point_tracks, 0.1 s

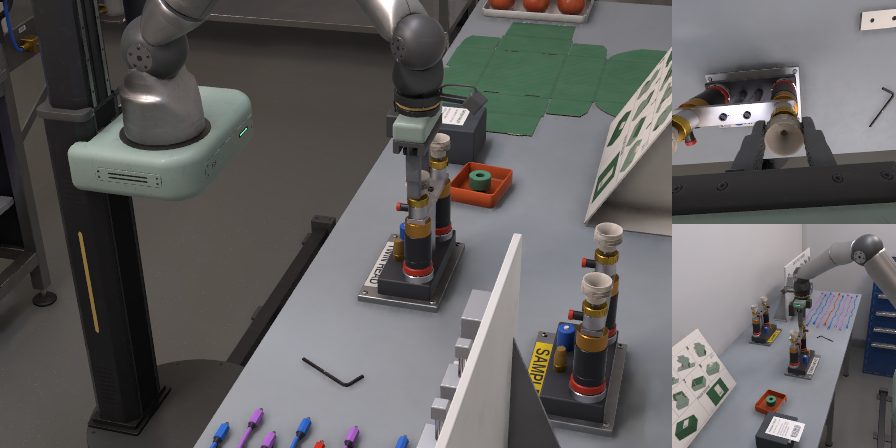R 123 -62 1677, 4 86 50, -31 49 -82, 36. Base. Camera 999, -4 -86 -50
0: (417.1, 108.5, 1.617)
1: (421.7, 173.3, 1.700)
2: (412.3, 190.6, 1.654)
base: (0.000, 0.000, 0.000)

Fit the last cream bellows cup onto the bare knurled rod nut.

0: (417.5, 120.4, 1.625)
1: (420.9, 186.8, 1.702)
2: (414.3, 199.1, 1.669)
